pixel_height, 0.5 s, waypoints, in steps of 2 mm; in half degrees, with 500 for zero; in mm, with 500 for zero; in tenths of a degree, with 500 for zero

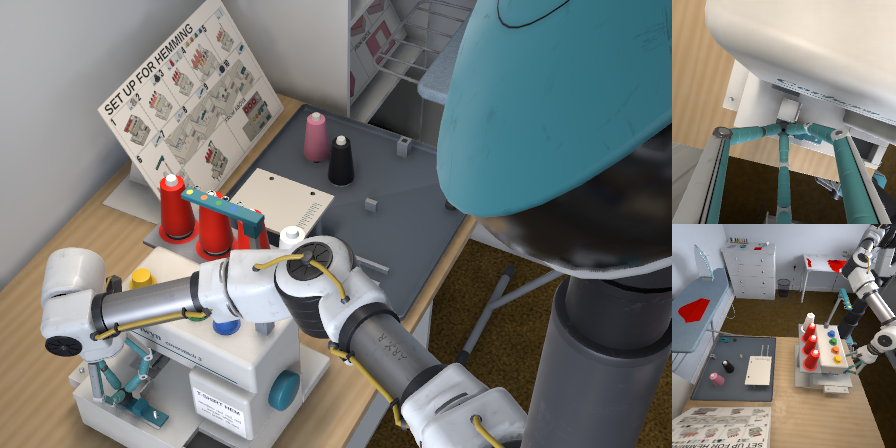R -337 1347 928, 6 99 9, 75 2 -66, 8, tips 0 -12 198, 9 5 198, -7 4 197. Base. Camera 2243, 0 72 69, 100 0 0

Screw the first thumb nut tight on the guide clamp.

R122392443500493499509t500498501i504502502m495503502 B500500500
